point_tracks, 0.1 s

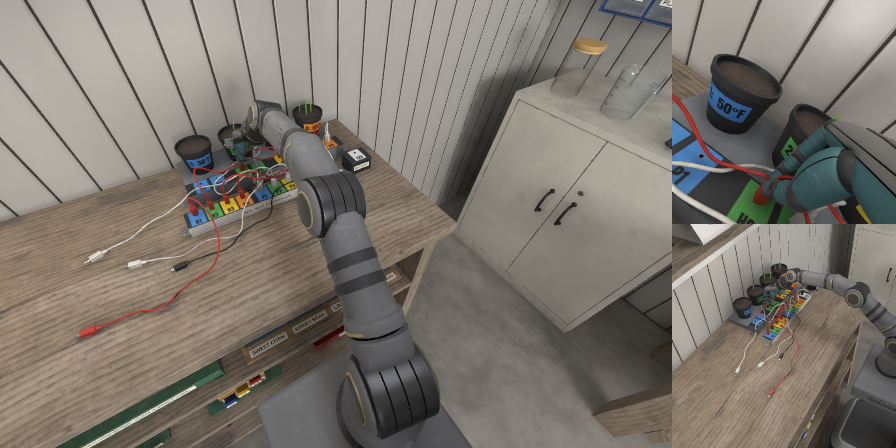R -262 -177 815, -26 66 70, -51 -71 48, 0, tips 15 33 104, 14 46 106, 5 38 55. Base. Head -30 49. Camera 570, 0 -66 -75
0: (240.6, 118.4, 0.730)
1: (240.2, 160.5, 0.810)
2: (237.6, 156.0, 0.819)
3: (0.015, 0.033, 0.104)
4: (0.014, 0.046, 0.106)
5: (0.005, 0.038, 0.055)
base: (0.000, 0.000, 0.000)
head: (-0.532, 0.849)

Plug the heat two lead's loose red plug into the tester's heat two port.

0: (240.9, 118.5, 0.730)
1: (240.5, 160.7, 0.810)
2: (237.9, 156.2, 0.819)
3: (0.014, 0.036, 0.103)
4: (0.015, 0.042, 0.104)
5: (0.005, 0.037, 0.056)
